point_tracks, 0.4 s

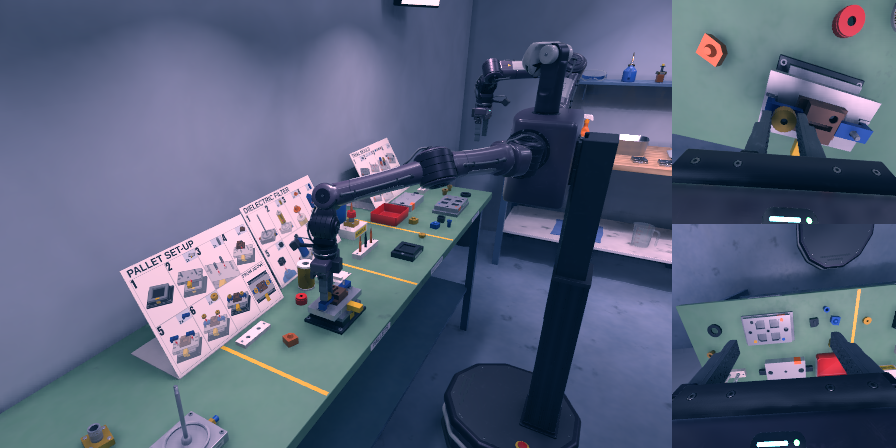R 617 -376 1841, 2 92 39, -52 34 -78, 110. L -27 196 1225, 2 92 39, 34 -37 86, 29. Base. Camera 766, -2 -92 -39
0: (483.1, 105.8, 1.794)
1: (483.7, 132.0, 1.892)
2: (475.7, 137.6, 1.790)
10: (324.3, 254.3, 1.178)
11: (328.5, 287.7, 1.246)
12: (322.3, 296.5, 1.204)
base: (0.000, 0.000, 0.000)

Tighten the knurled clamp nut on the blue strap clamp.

0: (483.0, 105.8, 1.794)
1: (483.6, 132.0, 1.892)
2: (475.7, 137.6, 1.790)
10: (323.7, 254.4, 1.178)
11: (331.3, 290.8, 1.230)
12: (318.4, 293.3, 1.220)
